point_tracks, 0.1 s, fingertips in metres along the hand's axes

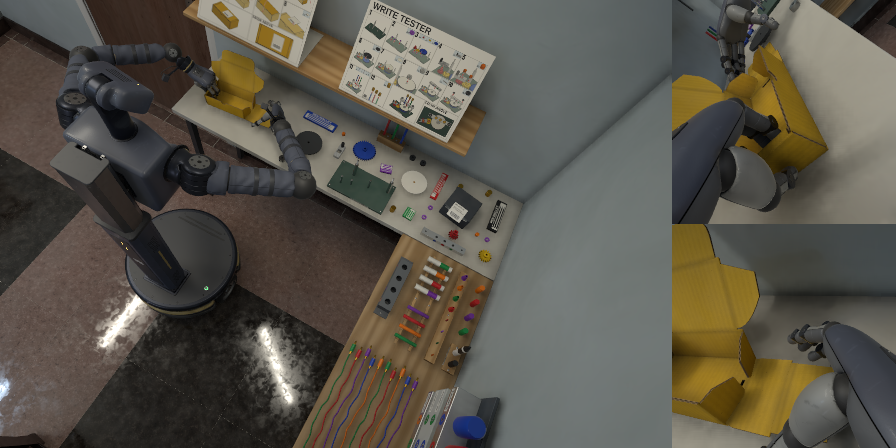R -308 -459 1792, -74 -6 67, 45 -78 43, 96, tips 15 -21 119, 22 114 120, 4 115 121, -13 109 119, -28 111 98. L -532 -556 1846, 15 36 92, -88 -37 29, 4, tips 14 -39 121, 22 -58 123, 6 -58 123, -11 -44 56, -22 -42 50. Base. Camera 2324, 12 -41 -90
0: (279.9, 109.4, 1.712)
1: (253.7, 122.4, 1.767)
2: (268.3, 103.7, 1.817)
3 thumb: (0.015, -0.021, 0.119)
4 index: (0.022, 0.114, 0.120)
5 middle: (0.004, 0.115, 0.121)
6 ring: (-0.013, 0.109, 0.119)
7 little: (-0.028, 0.111, 0.098)
10: (198.6, 74.5, 1.735)
11: (208.7, 92.6, 1.849)
12: (213.1, 94.2, 1.842)
13 thumb: (0.014, -0.039, 0.121)
14 index: (0.022, -0.058, 0.123)
15 middle: (0.006, -0.058, 0.123)
16 ring: (-0.011, -0.044, 0.056)
17 little: (-0.022, -0.042, 0.050)
base: (0.000, 0.000, 0.000)

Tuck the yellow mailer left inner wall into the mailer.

0: (280.4, 109.3, 1.716)
1: (254.2, 122.2, 1.771)
2: (268.7, 103.6, 1.821)
3 thumb: (0.015, -0.012, 0.123)
4 index: (0.024, 0.106, 0.124)
5 middle: (0.006, 0.107, 0.125)
6 ring: (-0.011, 0.042, 0.083)
7 little: (-0.022, 0.044, 0.089)
10: (200.2, 78.7, 1.755)
11: (209.8, 97.2, 1.868)
12: (213.5, 98.5, 1.862)
13 thumb: (0.018, -0.061, 0.112)
14 index: (0.022, -0.051, 0.121)
15 middle: (0.006, -0.050, 0.119)
16 ring: (-0.011, -0.043, 0.056)
17 little: (-0.021, -0.042, 0.051)
